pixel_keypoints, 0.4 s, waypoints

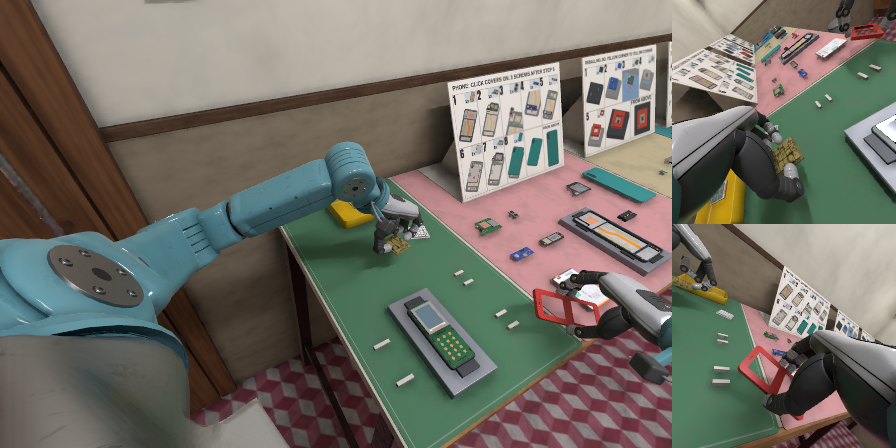R 385 141 497, -18 45 88, 18 -86 48, 45, tips 15 17 124, 21 76 126, 4 77 126. L 122 45 608, 4 80 60, -81 38 -44, 22, tips 16 -21 107, 17 -71 107, 6 -44 64. Base. Camera 490, 0 -75 -66

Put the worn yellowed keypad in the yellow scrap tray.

R811598500735649507729604493t502518497i499489498m500494499 L530403690527476672535470661t500496498i501505498m500500500 B500500500
